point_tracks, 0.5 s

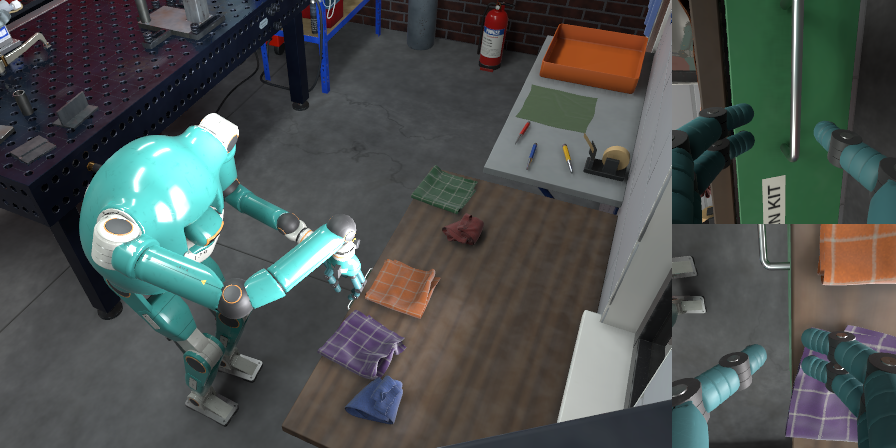R 25 178 1562, 5 71 70, 91 26 -33, 26, tips 0 -22 146, 12 21 147, -12 21 147. L 31 139 1805, 78 59 -20, -22 56 80, 45, tips 0 31 146, 12 -30 147, -12 -30 147. Base. Camera 2078, -4 -71 -70
0: (342.2, 259.3, 1.478)
1: (336.4, 286.5, 1.570)
2: (351.9, 291.6, 1.555)
3: (0.000, -0.022, 0.146)
4: (0.012, 0.021, 0.147)
5: (-0.012, 0.021, 0.147)
10: (315.0, 244.6, 1.830)
11: (342.5, 272.6, 1.831)
12: (347.2, 262.3, 1.780)
13: (0.000, 0.031, 0.146)
14: (0.012, -0.030, 0.147)
15: (-0.012, -0.030, 0.147)
base: (0.000, 0.000, 0.000)

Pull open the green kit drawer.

0: (342.2, 259.3, 1.478)
1: (336.4, 286.5, 1.570)
2: (352.0, 291.6, 1.555)
5: (-0.012, 0.020, 0.147)
10: (316.2, 249.6, 1.835)
11: (345.4, 275.7, 1.840)
12: (350.3, 264.7, 1.789)
13: (0.000, 0.032, 0.146)
14: (0.012, -0.031, 0.147)
